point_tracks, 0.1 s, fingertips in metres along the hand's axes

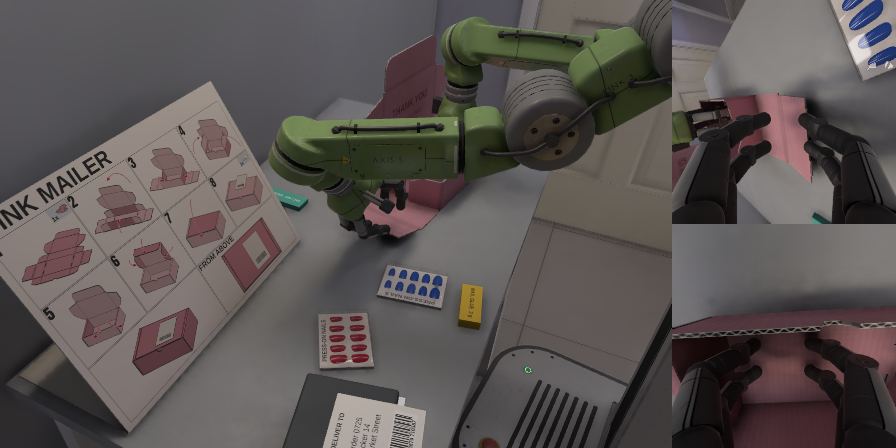R 233 -121 1150, -1 80 61, -62 47 -63, 48, tips 18 -33 147, 18 31 146, -18 32 146, -18 -35 147. L 81 -21 956, 50 31 81, -54 84 2, 30, tips 19 23 147, 18 -23 147, -18 -22 146, -18 33 148. Base. Camera 612, 0 -80 -60
0: (457.0, 110.2, 1.078)
1: (456.8, 157.3, 1.172)
2: (440.5, 170.7, 1.129)
3 thumb: (0.018, -0.033, 0.147)
4 index: (0.018, 0.031, 0.146)
5 middle: (-0.018, 0.032, 0.146)
6 ring: (-0.018, -0.035, 0.147)
10: (349.0, 185.0, 0.859)
11: (374.9, 222.9, 0.956)
12: (390.9, 198.2, 0.956)
13 thumb: (0.019, 0.023, 0.147)
14 index: (0.018, -0.023, 0.147)
15 middle: (-0.018, -0.022, 0.146)
16 ring: (-0.018, 0.033, 0.148)
base: (0.000, 0.000, 0.000)

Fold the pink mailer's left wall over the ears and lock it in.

0: (457.2, 115.7, 1.084)
1: (458.7, 161.2, 1.181)
2: (439.9, 177.1, 1.131)
4 index: (0.018, 0.043, 0.148)
5 middle: (-0.018, 0.033, 0.147)
6 ring: (-0.018, -0.033, 0.148)
10: (354.0, 175.8, 0.863)
11: (380.3, 213.5, 0.960)
12: (396.3, 188.7, 0.958)
15 middle: (-0.018, -0.023, 0.146)
16 ring: (-0.018, 0.010, 0.143)
